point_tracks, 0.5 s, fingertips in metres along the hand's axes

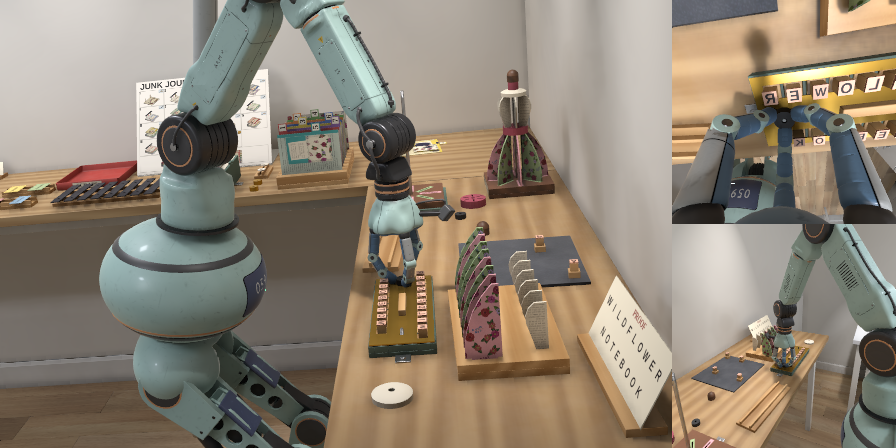R 115 92 1491, 12 94 32, -67 31 -67, 18, tips 0 -18 146, 17 8 146, -12 8 146. Base. Camera 604, -11 -94 -31
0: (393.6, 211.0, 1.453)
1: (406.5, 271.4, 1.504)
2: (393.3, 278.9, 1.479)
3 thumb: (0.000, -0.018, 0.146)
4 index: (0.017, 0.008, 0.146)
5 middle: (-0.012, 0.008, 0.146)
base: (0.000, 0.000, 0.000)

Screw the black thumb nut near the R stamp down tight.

0: (392.5, 211.2, 1.453)
1: (408.7, 272.0, 1.501)
2: (388.5, 278.9, 1.481)
3 thumb: (0.000, 0.013, 0.126)
4 index: (-0.020, -0.010, 0.116)
5 middle: (0.019, -0.012, 0.117)
